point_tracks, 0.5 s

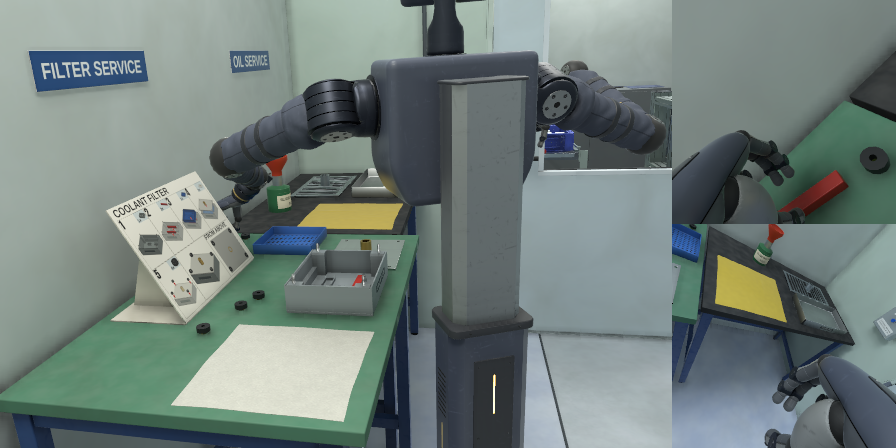R 587 -242 1661, 6 96 28, -66 -17 73, 26, tips 15 27 124, 24 68 126, 7 67 125, -10 41 66, -22 39 60. L -336 23 1729, -7 94 34, 91 20 -36, 31, tips 15 -24 125, 24 -70 125, 6 -70 125, -10 -40 66, -21 -39 60. Base. Camera 1396, -6 -96 -28
0: (534.3, 100.3, 1.627)
1: (539.9, 142.0, 1.645)
2: (525.7, 141.0, 1.678)
3: (0.015, 0.027, 0.124)
4: (0.024, 0.068, 0.126)
5: (0.007, 0.067, 0.125)
6: (-0.010, 0.041, 0.066)
7: (-0.022, 0.039, 0.060)
10: (226.7, 193.1, 1.688)
11: (233.4, 232.0, 1.720)
12: (219.5, 228.6, 1.738)
13: (0.015, -0.024, 0.125)
14: (0.024, -0.070, 0.125)
15: (0.006, -0.070, 0.125)
16: (-0.010, -0.040, 0.066)
17: (-0.021, -0.039, 0.060)
base: (0.000, 0.000, 0.000)

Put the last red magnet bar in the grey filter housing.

0: (534.6, 100.3, 1.627)
1: (540.2, 142.0, 1.644)
2: (526.0, 140.9, 1.678)
10: (225.8, 196.7, 1.691)
11: (232.3, 235.3, 1.723)
12: (218.2, 232.0, 1.740)
15: (0.006, -0.069, 0.125)
17: (-0.022, -0.039, 0.060)
